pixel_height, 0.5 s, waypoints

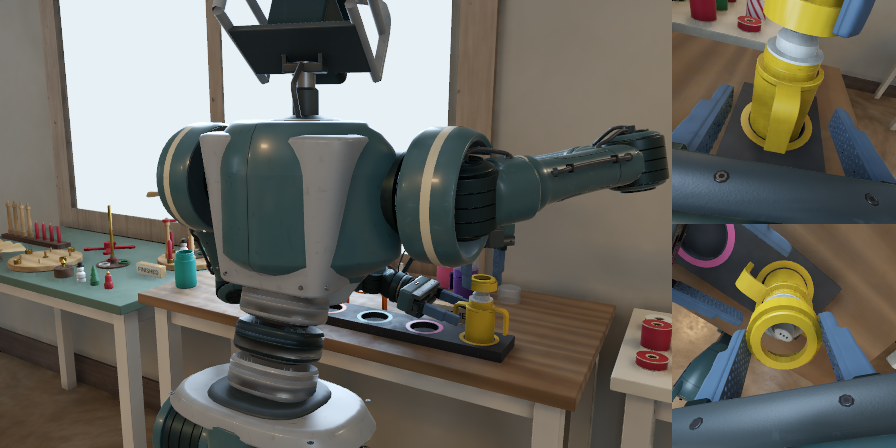R 292 340 1126, 0 100 0, 95 0 32, 58. L 257 413 1147, 84 21 -50, -51 2 -86, 82. Base. Camera 483, 0 19 98, 100 0 0

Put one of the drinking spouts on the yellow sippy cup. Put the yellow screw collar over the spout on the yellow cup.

R480292117500500500492 L482318064499501500500
